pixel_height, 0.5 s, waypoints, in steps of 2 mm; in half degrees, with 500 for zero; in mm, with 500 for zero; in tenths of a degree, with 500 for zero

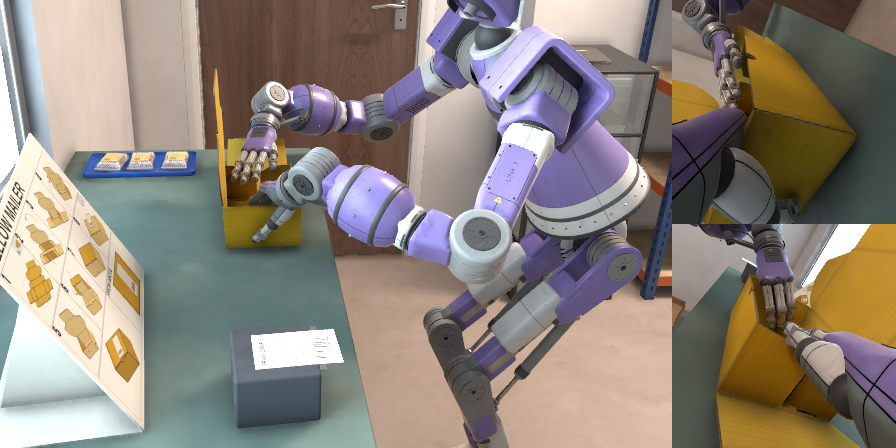R -141 644 1502, 2 94 -35, -21 -34 -92, 28, tips 52 105 74, 26 143 97, 4 153 102, -18 146 96. L -130 632 1255, -54 84 -2, 14 6 -99, 22, tips 14 -37 122, 21 -74 125, 4 -73 125, -13 -71 121. Base. Camera 1480, 1 44 90, 100 -2 0

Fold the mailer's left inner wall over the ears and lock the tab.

R263193411504500497501t498499503i500499500m500500500r498494507 L256231426526500504484t504476489i499510498m500507498r500502499 B500500500
